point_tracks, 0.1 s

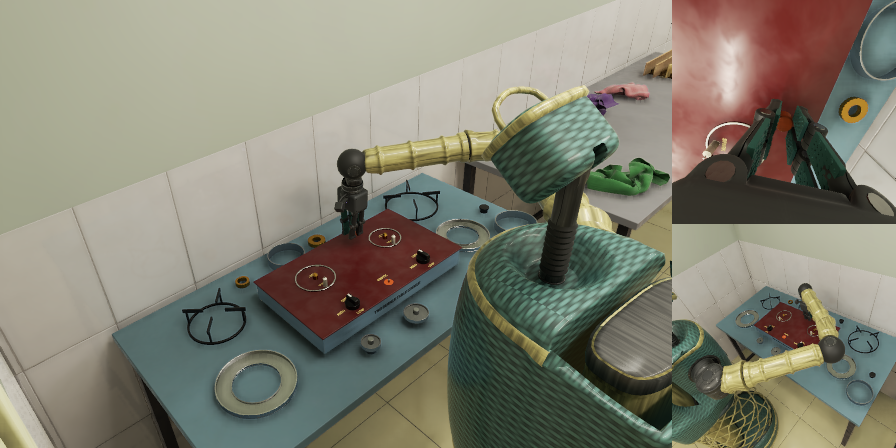R 51 16 1688, 2 81 59, -65 -44 62, 18. Base. Camera 1080, -6 -83 -56
0: (351.4, 195.8, 1.617)
1: (355.8, 231.1, 1.676)
2: (347.4, 225.6, 1.700)
base: (0.000, 0.000, 0.000)

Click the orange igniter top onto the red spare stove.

0: (357.3, 203.4, 1.569)
1: (360.0, 238.5, 1.632)
2: (355.5, 235.6, 1.645)
